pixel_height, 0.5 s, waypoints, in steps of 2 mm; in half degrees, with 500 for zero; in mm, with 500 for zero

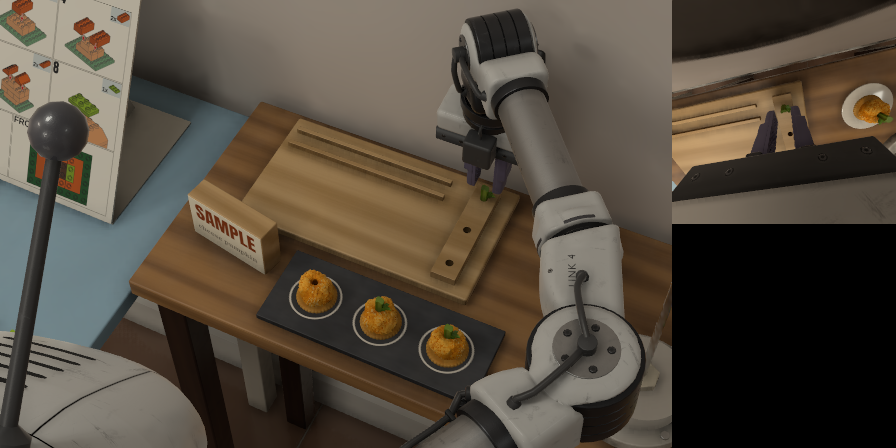R 147 996 835, 4 100 8, 90 0 -44, 21. Camera 1840, -2 79 61, 100 3 0

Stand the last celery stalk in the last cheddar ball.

R485185414500500500491
